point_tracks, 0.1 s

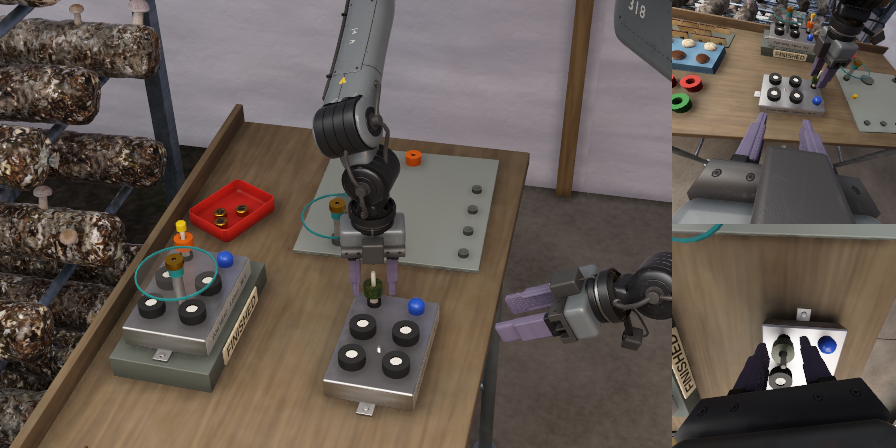R 59 93 1568, 4 79 62, 100 -2 -4, 44. L 238 126 1371, -79 24 57, 35 -59 73, 48. Base. Camera 1111, -5 -79 -61
0: (371.4, 222.1, 1.494)
1: (352.3, 283.7, 1.570)
2: (393.8, 282.9, 1.567)
10: (594.7, 298.6, 1.303)
11: (517.1, 300.1, 1.396)
12: (506.0, 332.9, 1.346)
base: (0.000, 0.000, 0.000)

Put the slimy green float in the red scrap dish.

0: (371.5, 221.9, 1.494)
1: (365.3, 283.4, 1.569)
2: (380.8, 283.1, 1.568)
10: (594.8, 298.6, 1.303)
11: (517.2, 300.1, 1.396)
12: (506.0, 332.9, 1.346)
